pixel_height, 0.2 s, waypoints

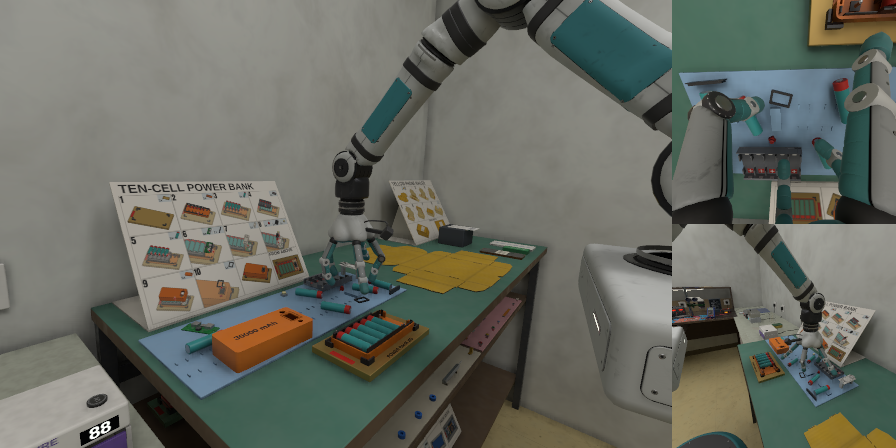R 42 245 748, 2 100 3, -99 2 10, 84, tips 0 -50 147, 110 -35 132, 29 40 147, -30 41 147, -111 -36 131. Base. Camera 305, 1 16 99, 100 -3 0

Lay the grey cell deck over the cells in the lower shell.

R343270060501523499501t500500500i504499496m500500500r500500500l499500499 B500500500
